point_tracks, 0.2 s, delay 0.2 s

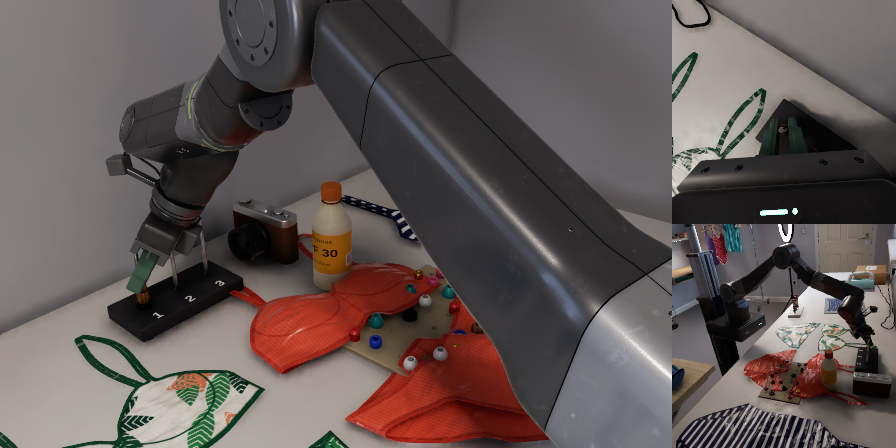R -273 77 876, -49 77 40, 3 -45 89, 13. Base. Camera 526, -1 -90 -45
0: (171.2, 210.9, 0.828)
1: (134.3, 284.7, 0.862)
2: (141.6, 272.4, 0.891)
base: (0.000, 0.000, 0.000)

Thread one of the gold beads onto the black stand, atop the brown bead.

0: (171.2, 211.1, 0.828)
1: (132.6, 287.8, 0.855)
2: (143.4, 269.8, 0.898)
